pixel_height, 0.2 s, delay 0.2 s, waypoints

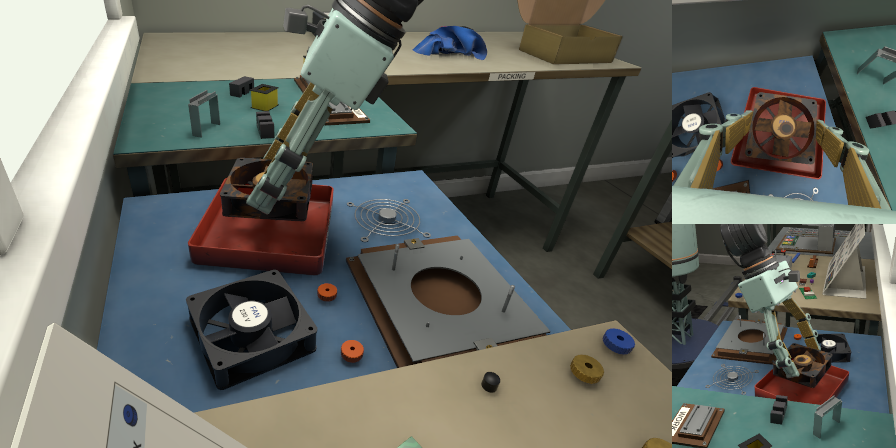R -77 313 570, -49 87 1, 3 1 100, 118. Camera 413, 3 57 82, 100 -6 0

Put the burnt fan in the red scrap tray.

R264203050501501502495
